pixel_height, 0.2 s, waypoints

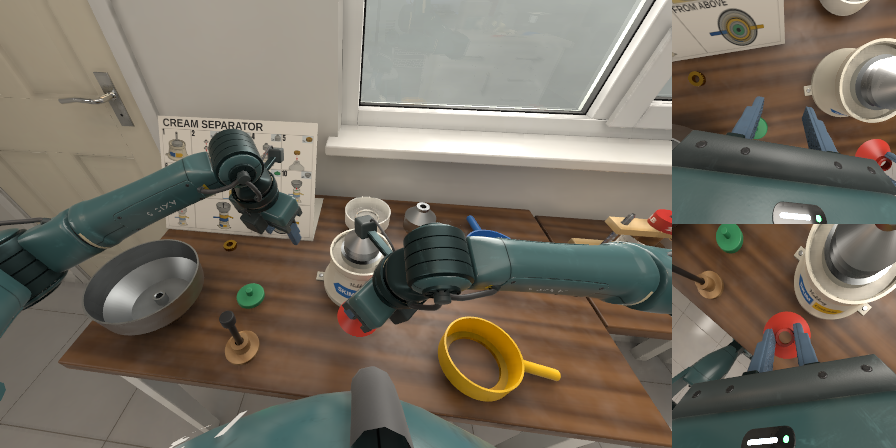R 38 402 243, -31 90 30, 70 0 72, 26. L -107 379 392, 13 95 29, 88 2 -48, 54. Base. Camera 531, 0 67 74, 100 0 0

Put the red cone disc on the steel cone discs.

R358273179500503500474 L263230134503480499500
